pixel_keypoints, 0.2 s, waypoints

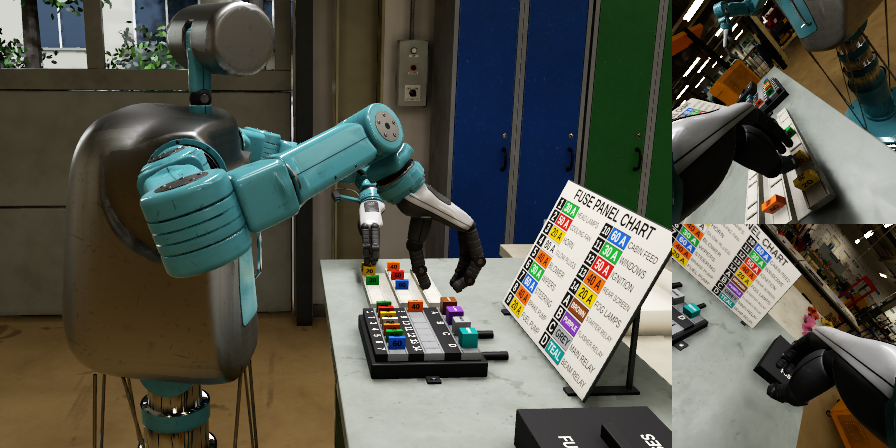R 141 75 1014, -1 97 24, 100 -1 7, 27, tips 15 26 124, 21 68 126, 4 68 125. L 76 81 1764, 0 100 7, -7 -7 100, 15, tips 15 -32 124, 21 -62 125, 4 -62 125. Base. Camera 559, 1 -97 -24

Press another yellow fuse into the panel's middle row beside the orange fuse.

R607451500t500500500i500500500m500500500 L531480501530555499532557503t500499499i500501500m500502500 B500500500
